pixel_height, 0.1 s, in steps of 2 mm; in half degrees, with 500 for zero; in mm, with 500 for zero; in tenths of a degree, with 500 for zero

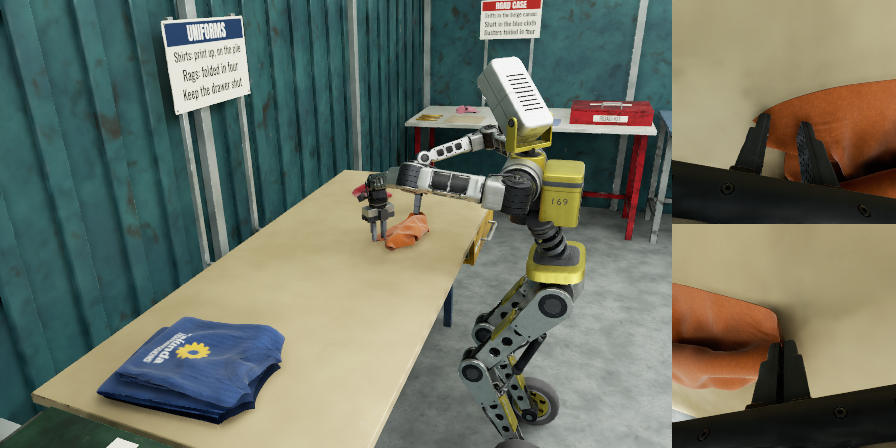R 281 765 2003, -17 91 -39, 36 42 83, 3. L 117 786 1816, 0 100 0, 88 0 48, 28. Base. Camera 1620, -2 37 93, 100 5 0

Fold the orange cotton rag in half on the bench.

R416210428500500500503 L378236415500500500497 B500500500
